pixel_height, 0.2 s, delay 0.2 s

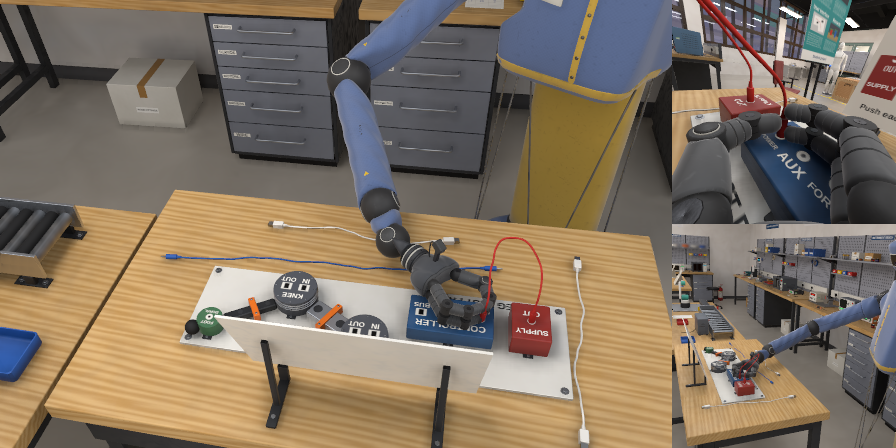R 248 961 759, 63 3 -78, -77 -9 -63, 2, tips 0 -14 159, 15 10 160, -15 11 161. Base. Camera 1028, -3 68 73, 100 5 0

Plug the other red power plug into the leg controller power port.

R481314061500500499498t500523483i500482489m500480488 B500500500
